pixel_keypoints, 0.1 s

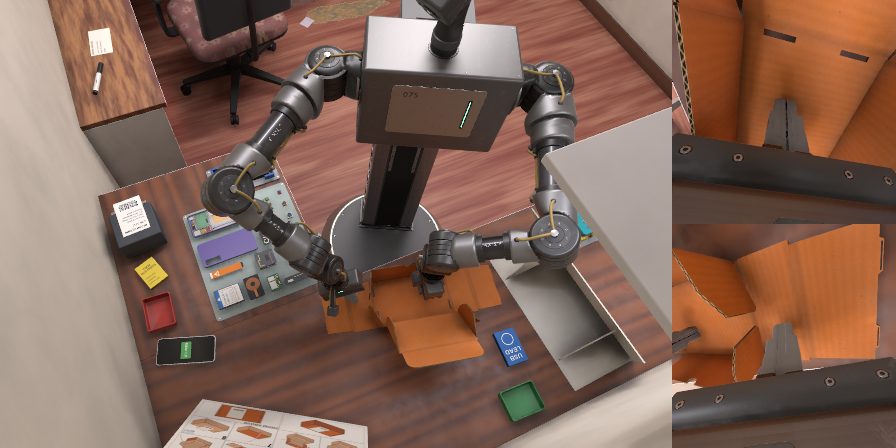R 48 203 1386, 37 48 80, -92 30 24, 0. L 243 184 1422, -3 46 89, 18 87 -45, 0. Base. Camera 1352, 3 -46 -89

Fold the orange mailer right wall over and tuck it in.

R493593485506616492499618490 L592574507586604505583590508 B500500500
